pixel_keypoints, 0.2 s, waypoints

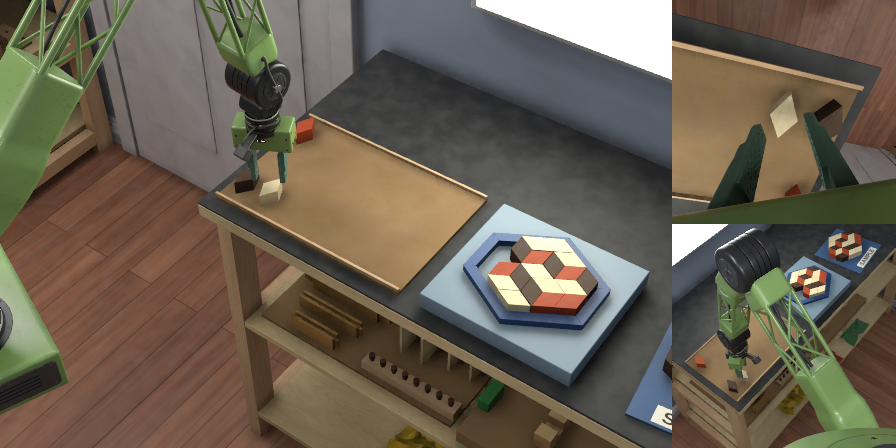R -128 -88 2114, 4 71 70, -98 -10 16, 45. Base. Camera 1485, -4 -71 -70

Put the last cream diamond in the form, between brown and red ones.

R428365503 B500500500
